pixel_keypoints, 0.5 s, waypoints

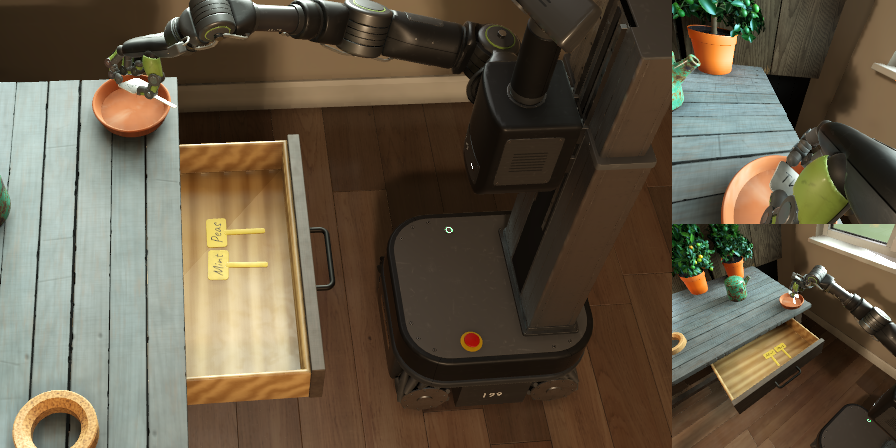R -359 -234 1863, -31 83 46, -85 -46 25, 20, tips 18 26 98, 20 73 98, 6 50 62, -12 46 56, -26 45 52. Camera 1599, 7 -57 -82

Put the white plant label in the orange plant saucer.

R298187514282287506270277504t501504498i500493498m500500501r500500500l500500500
